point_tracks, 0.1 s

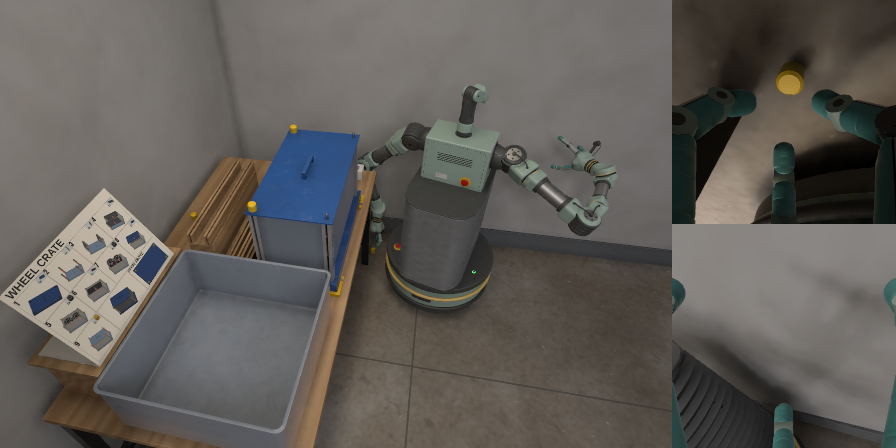R 1048 -334 1975, -30 -54 79, 53 59 61, 142, tips 0 -82 146, 71 41 146, -71 41 146. L 224 102 2537, -7 82 56, 53 -45 72, 47, tips 0 32 146, 27 -16 147, -27 -16 146. Base. Camera 1892, -3 -73 -68
0: (583.5, 161.3, 1.881)
1: (559.9, 137.6, 1.926)
2: (567.3, 162.1, 2.024)
3: (0.000, -0.082, 0.146)
4: (0.071, 0.041, 0.146)
5: (-0.071, 0.041, 0.146)
10: (375.5, 223.6, 2.470)
11: (375.7, 237.7, 2.561)
12: (370.4, 243.1, 2.513)
13: (0.000, 0.032, 0.146)
14: (0.027, -0.016, 0.147)
15: (-0.027, -0.016, 0.146)
base: (0.000, 0.000, 0.000)

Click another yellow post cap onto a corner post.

0: (583.5, 161.4, 1.881)
1: (559.8, 137.7, 1.926)
2: (567.3, 162.2, 2.025)
3: (0.000, -0.083, 0.147)
4: (0.071, 0.041, 0.147)
10: (375.3, 224.5, 2.474)
11: (375.6, 238.5, 2.566)
12: (370.2, 244.0, 2.517)
